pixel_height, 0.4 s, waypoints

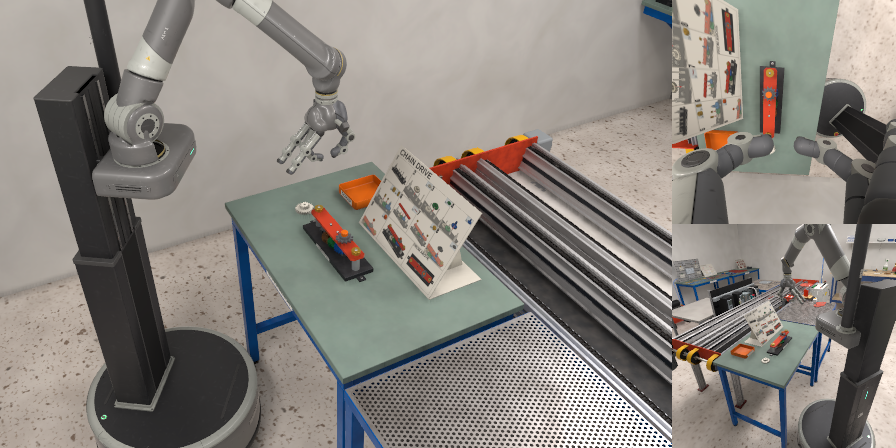R -25 968 1594, 0 100 0, -88 0 -48, 23, tips 0 -24 158, 30 125 157, 0 22 160, -30 125 157. Base. Camera 1352, 0 60 80, 100 0 0

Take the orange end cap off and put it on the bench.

R326157384500498500499t500500500i500500500m500500499r500500500 B512500520
